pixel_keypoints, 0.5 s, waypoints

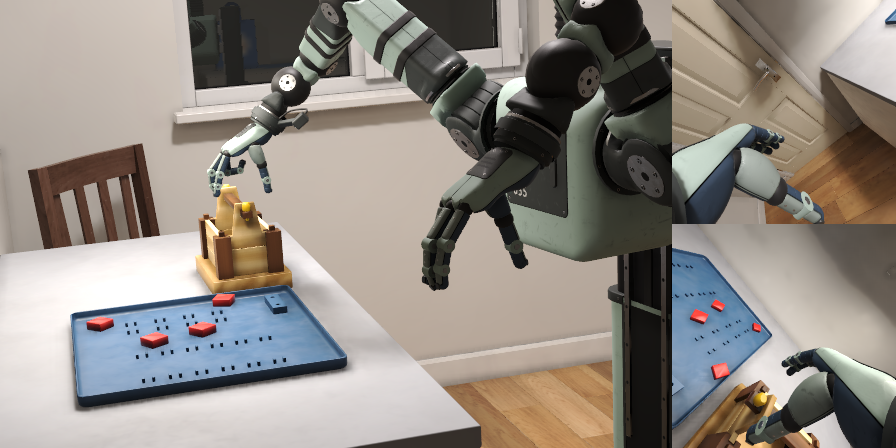R -166 -62 1979, 2 98 18, -97 7 -24, 78, tips 12 -7 104, 20 85 105, 5 82 105, -8 34 56. L 136 42 1083, 7 97 22, 91 -15 39, 81, tips 13 10 103, 18 -89 104, 3 -89 105, -11 -90 102. Base. Camera 554, -7 -97 -22

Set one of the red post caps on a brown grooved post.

R378394469402494470365496484t500517501i500483501m500485500r500500500 L633381499 B500500500
